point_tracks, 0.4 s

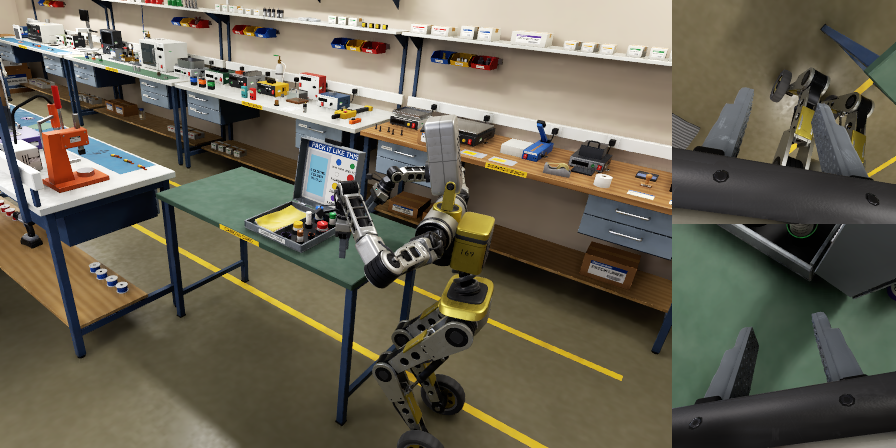R 135 -64 2189, -60 74 29, -12 -45 89, 47. L 26 85 1569, -5 90 44, 17 -43 89, 51. Base. Camera 1019, 5 -90 -44
0: (381.4, 188.8, 2.154)
1: (366.1, 212.0, 2.159)
2: (363.5, 205.8, 2.218)
10: (345.1, 215.7, 1.516)
11: (344.5, 243.9, 1.600)
12: (341.1, 254.2, 1.538)
base: (0.000, 0.000, 0.000)

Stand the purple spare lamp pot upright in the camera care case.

0: (389.7, 184.8, 2.232)
1: (375.1, 207.3, 2.229)
2: (370.8, 201.4, 2.286)
10: (345.0, 215.7, 1.516)
11: (344.5, 243.9, 1.600)
12: (341.0, 254.1, 1.538)
